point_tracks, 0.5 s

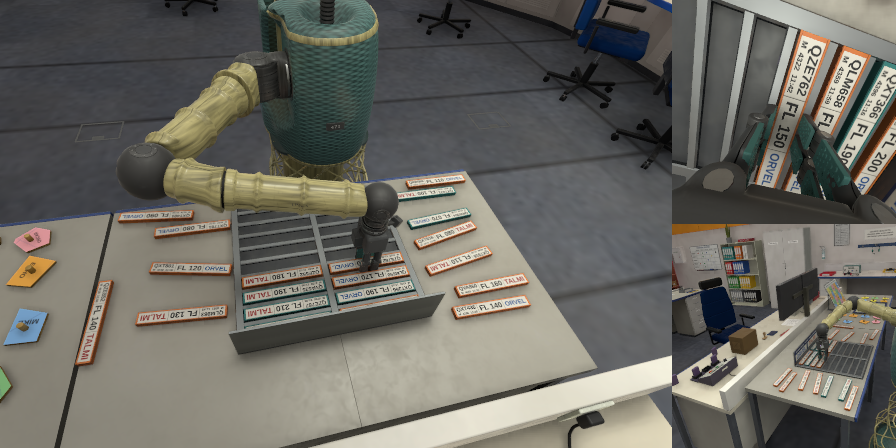R 84 97 947, -5 63 77, 23 76 -61, 29. Base. Camera 817, 5 -64 -77
0: (371.5, 231.7, 0.854)
1: (363.5, 251.5, 0.962)
2: (368.5, 266.5, 0.932)
base: (0.000, 0.000, 0.000)

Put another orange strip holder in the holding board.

0: (371.5, 231.6, 0.856)
1: (362.7, 249.2, 0.968)
2: (369.3, 268.7, 0.928)
